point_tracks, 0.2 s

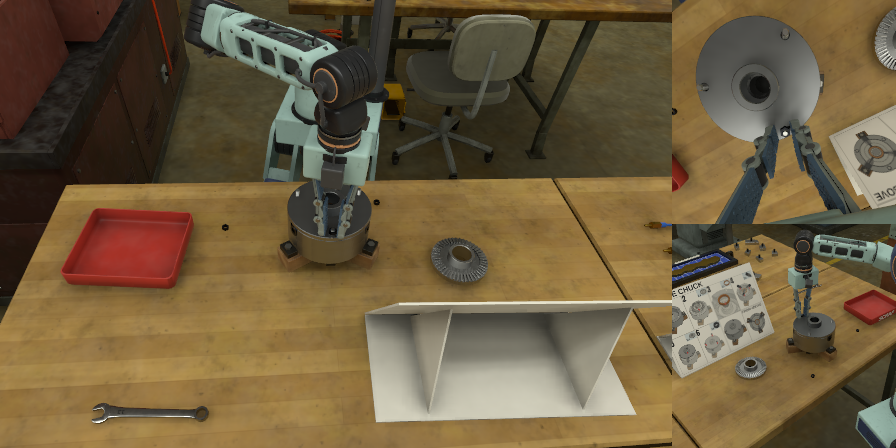R -6 1 797, -6 69 72, 98 17 -8, 20. Base. Camera 1583, 6 -68 -73
0: (335.4, 170.8, 0.710)
1: (320.1, 221.6, 0.799)
2: (342.8, 225.4, 0.796)
base: (0.000, 0.000, 0.000)

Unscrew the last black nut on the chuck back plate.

0: (336.4, 170.9, 0.710)
1: (319.0, 221.2, 0.799)
2: (345.5, 225.7, 0.795)
